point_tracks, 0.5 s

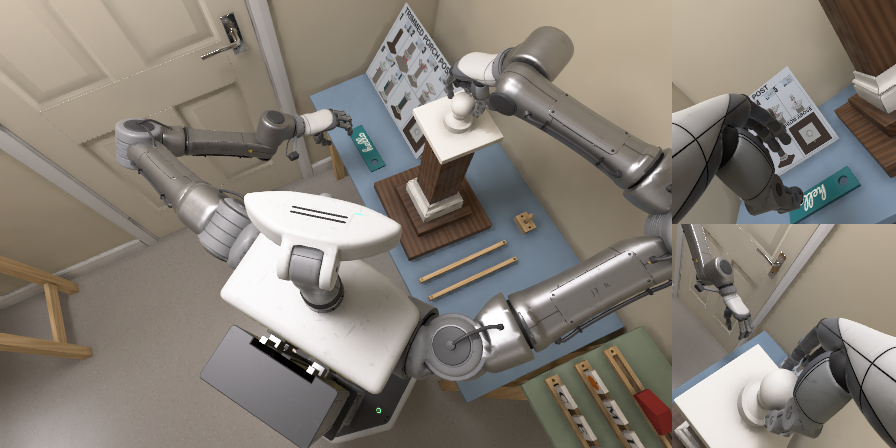R 269 -258 925, 10 36 93, -64 -69 34, 33, tips 13 16 134, 16 84 135, 7 47 72, -11 45 63. L 7 -266 1325, 41 18 89, -82 51 27, 54, tips 13 -16 134, 25 -86 135, 6 -86 135, -11 -86 131. Base. Camera 1997, -8 -36 -93
0: (472.4, 62.0, 0.813)
1: (471.1, 109.2, 0.916)
2: (452.5, 94.3, 0.934)
3: (0.013, 0.016, 0.134)
4: (0.016, 0.084, 0.135)
5: (0.007, 0.047, 0.072)
6: (-0.011, 0.045, 0.063)
10: (319.8, 120.3, 1.217)
11: (327.4, 142.5, 1.334)
12: (347.1, 128.9, 1.315)
13: (0.013, -0.016, 0.134)
14: (0.025, -0.086, 0.135)
15: (0.006, -0.086, 0.135)
16: (-0.011, -0.086, 0.131)
base: (0.000, 0.000, 0.000)

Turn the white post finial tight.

0: (473.8, 62.6, 0.812)
1: (469.6, 100.3, 0.923)
2: (453.2, 103.0, 0.924)
3: (0.013, 0.023, 0.134)
4: (0.017, 0.077, 0.135)
5: (0.007, 0.047, 0.079)
6: (-0.011, 0.044, 0.070)
10: (319.9, 120.2, 1.218)
11: (327.4, 142.5, 1.335)
12: (347.2, 128.8, 1.315)
15: (0.006, -0.085, 0.135)
